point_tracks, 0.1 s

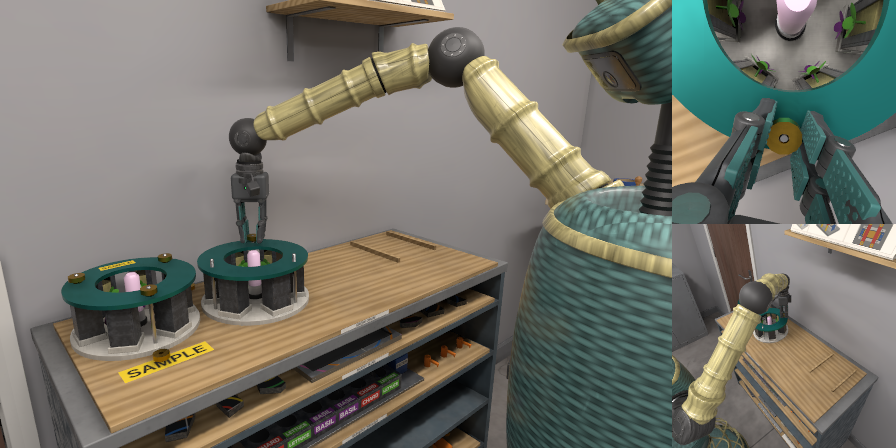R -203 22 1140, 0 96 28, -100 -1 2, 25. Base. Camera 1362, 0 -96 -28
0: (249.3, 183.6, 1.107)
1: (260.9, 232.2, 1.140)
2: (242.4, 232.1, 1.141)
base: (0.000, 0.000, 0.000)

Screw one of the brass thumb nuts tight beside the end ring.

0: (249.1, 183.8, 1.107)
1: (257.2, 233.5, 1.130)
2: (245.9, 231.3, 1.148)
